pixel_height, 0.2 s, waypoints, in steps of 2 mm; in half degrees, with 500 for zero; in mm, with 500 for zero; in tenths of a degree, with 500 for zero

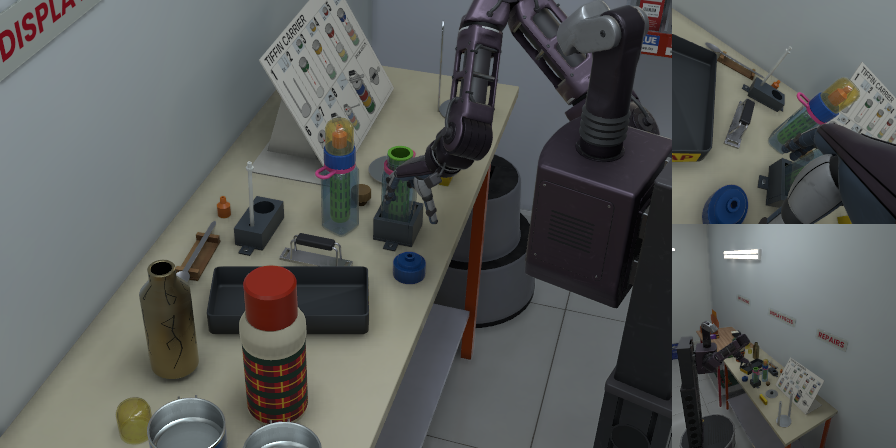R 118 1035 1432, 0 100 0, -74 0 67, 81, tips 12 -8 104, 20 86 105, 5 87 106, -8 34 56, -18 33 50. Base. Camera 2030, -1 60 80, 100 1 0

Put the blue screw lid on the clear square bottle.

R409232471500514500500t500500501i500500501m500500500r500500500l500500500 B500500500
